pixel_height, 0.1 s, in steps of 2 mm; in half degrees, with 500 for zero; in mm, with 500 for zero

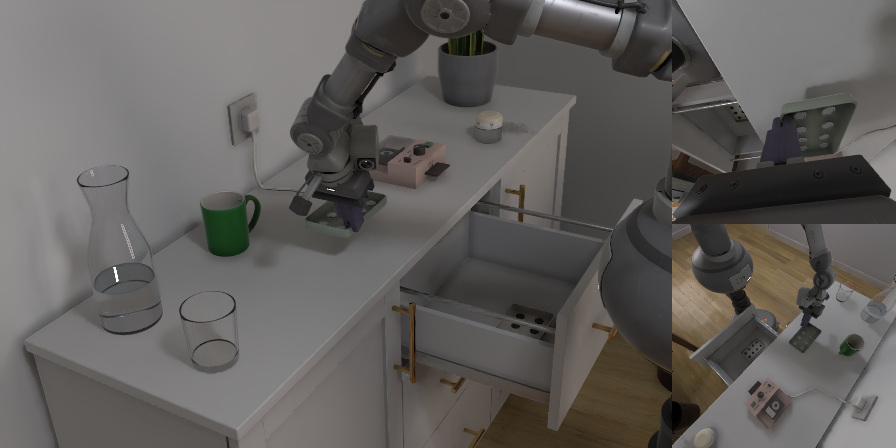R -5 654 1235, 20 92 35, -86 0 51, 2. Camera 1533, -3 47 88, 100 5 0

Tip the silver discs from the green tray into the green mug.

R338201459501482500498
